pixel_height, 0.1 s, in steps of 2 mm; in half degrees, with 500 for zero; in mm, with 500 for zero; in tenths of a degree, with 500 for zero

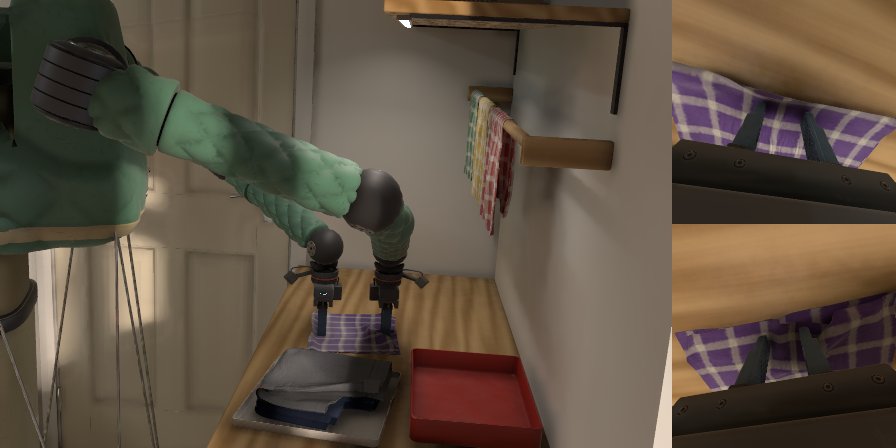R 156 715 1871, 0 100 0, 1 0 -100, 37. L -3 715 1864, 0 100 0, -1 0 100, 44. Base. Camera 1529, 1 23 97, 100 -5 0

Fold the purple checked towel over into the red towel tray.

R384329405500500500495 L321327405500500500499
